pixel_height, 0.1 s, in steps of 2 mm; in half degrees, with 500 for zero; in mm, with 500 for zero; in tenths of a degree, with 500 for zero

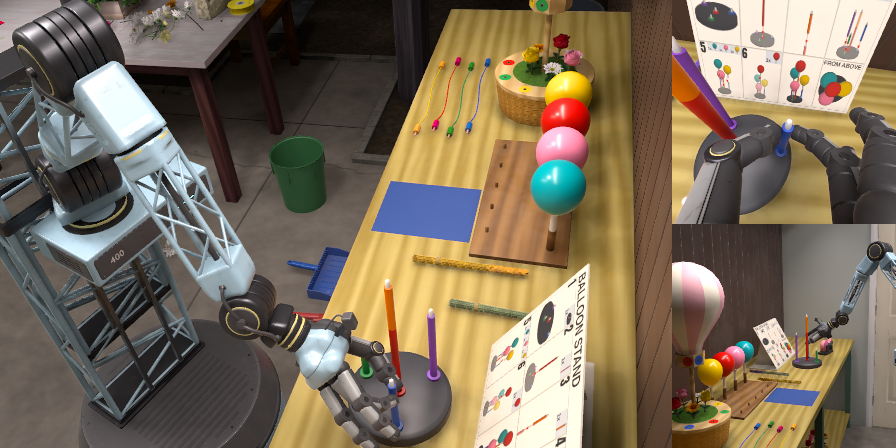R -25 951 654, 77 60 -22, -24 -5 -97, 8, tips 0 -14 174, 30 94 176, 0 17 177, -30 95 176. Base. Camera 1890, -8 66 75, 99 12 0

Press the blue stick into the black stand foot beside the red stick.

R388389469501500501499t500500500i500500500m500498500r500500500 B500500500
